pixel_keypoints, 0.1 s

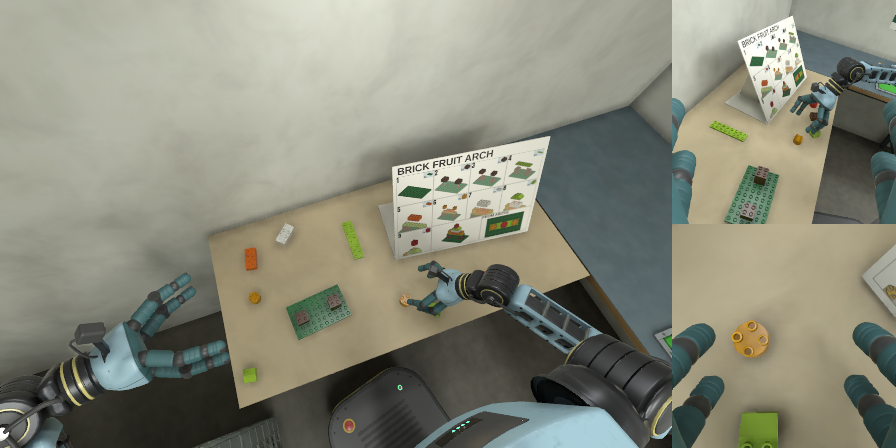R 227 170 865, -49 19 85, 39 -83 41, 80, tips 19 -48 131, 19 48 131, -19 48 131, -19 -48 131. L -203 141 488, 80 -37 47, 59 60 -53, 112, tips 19 66 131, 19 -66 131, -19 -66 131, -19 66 131. Base. Camera 1708, -3 -45 -89

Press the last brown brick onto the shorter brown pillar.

R644595499599611512615570502t500500500i500499500m500500500r500500500 L275708500382693500349593500
